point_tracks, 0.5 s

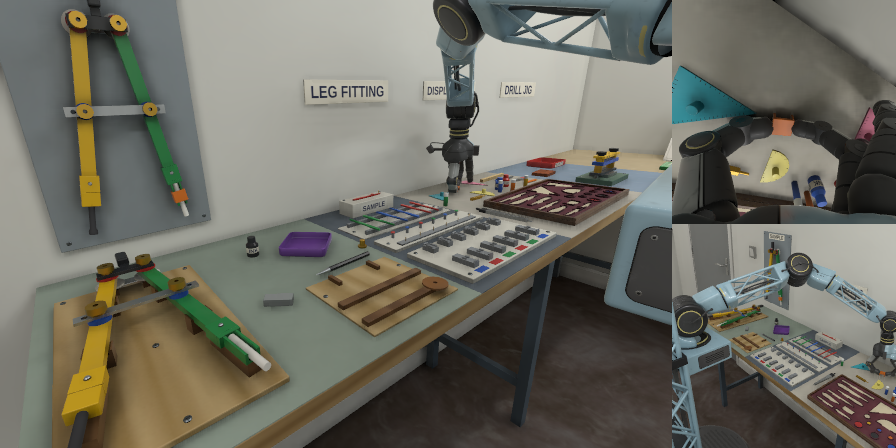R 414 -121 1200, 8 91 41, 47 -40 79, 22, tips 0 -25 157, 30 117 163, 0 20 159, -30 114 166. Camera 297, -4 -95 -33
0: (456.7, 153.6, 1.151)
1: (453.3, 189.9, 1.183)
2: (455.7, 186.1, 1.216)
3: (0.000, -0.025, 0.157)
4: (0.030, 0.117, 0.163)
5: (0.000, 0.020, 0.159)
6: (-0.030, 0.114, 0.166)

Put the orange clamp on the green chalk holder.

0: (455.8, 136.8, 1.112)
1: (452.9, 174.1, 1.151)
2: (454.5, 171.9, 1.172)
3: (0.000, -0.020, 0.155)
4: (0.030, 0.101, 0.173)
5: (0.000, 0.011, 0.156)
6: (-0.030, 0.101, 0.174)
